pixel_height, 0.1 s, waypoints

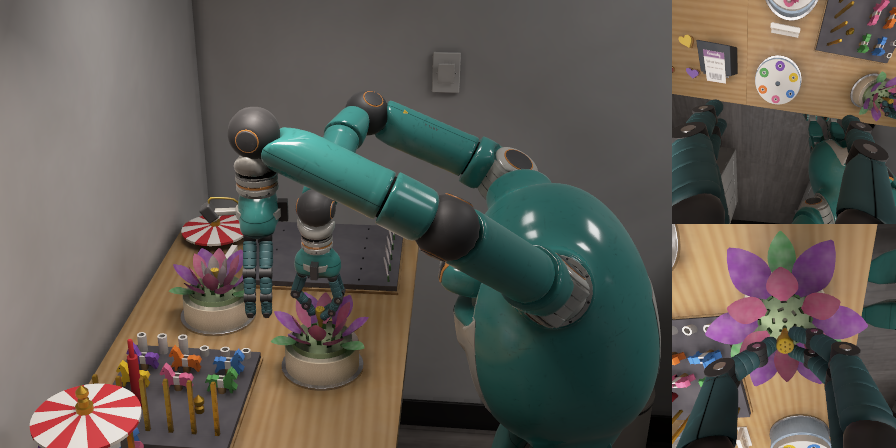R -50 1004 1627, 0 100 8, 99 1 -15, 10, tips 0 -15 145, 12 13 147, -12 11 146. L -120 707 1228, 0 100 -1, 2 1 100, 126, tips 0 75 145, 12 -74 147, -12 -74 147. Base. Camera 1148, -1 45 89, 100 2 0

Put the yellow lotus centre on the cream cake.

R319310136500500500490t500504499i500495498m500497499 L262280440501500500500 B500500500
